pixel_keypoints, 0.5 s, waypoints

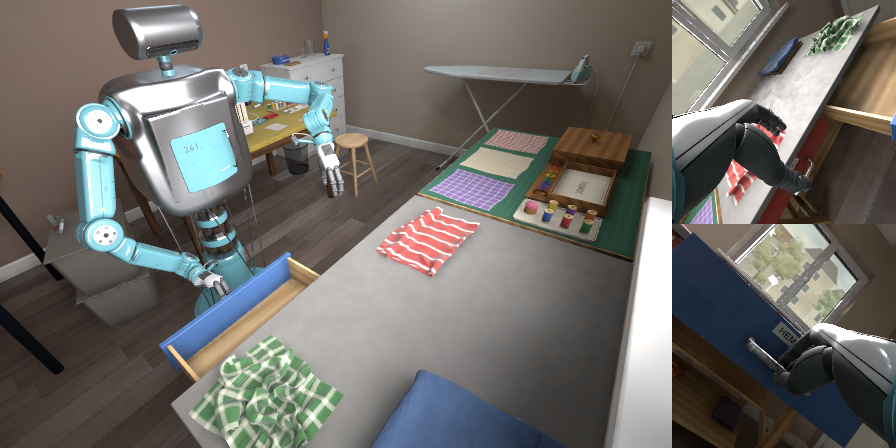R -343 255 1037, 60 80 3, 50 -34 -80, 0, tips 15 39 123, 21 52 125, 2 51 124. L -18 -125 1060, 8 83 55, -42 -47 78, 81, tips 15 1 124, 21 -94 125, 4 -95 125. Base. Camera 1461, -7 -81 -58

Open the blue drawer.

R368567508390612507391610507t505537479i498472484m503490494 L490391500487434504500452496t500500500i500499500m500500500 B500500500
